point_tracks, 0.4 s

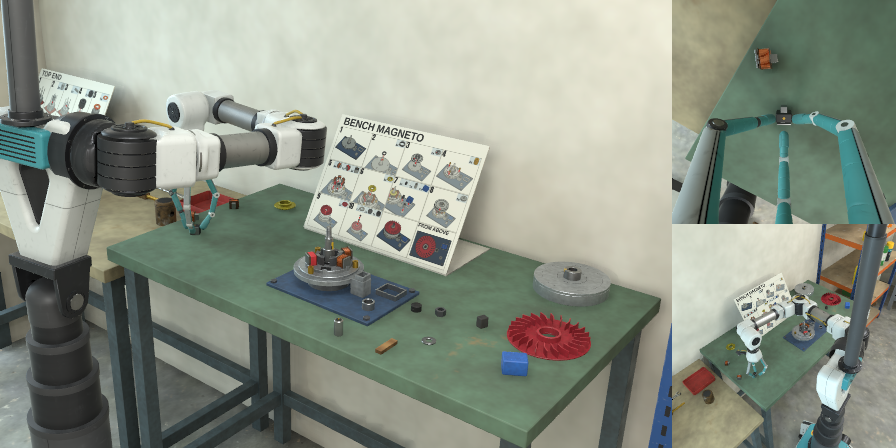R -346 6 1993, -1 93 38, 84 21 -50, 26, tips 0 -22 200, 18 11 200, -14 8 200. Base. Camera 791, 1 -92 -38
0: (190.0, 178.7, 1.948)
1: (185.9, 223.3, 2.004)
2: (200.2, 227.3, 1.981)
3: (0.000, -0.022, 0.200)
4: (0.018, 0.011, 0.200)
5: (-0.014, 0.008, 0.200)
base: (0.000, 0.000, 0.000)

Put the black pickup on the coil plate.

0: (190.0, 178.7, 1.947)
1: (186.7, 223.5, 2.003)
2: (199.3, 227.1, 1.983)
3: (0.000, -0.021, 0.200)
4: (0.018, 0.010, 0.200)
5: (-0.006, 0.004, 0.200)
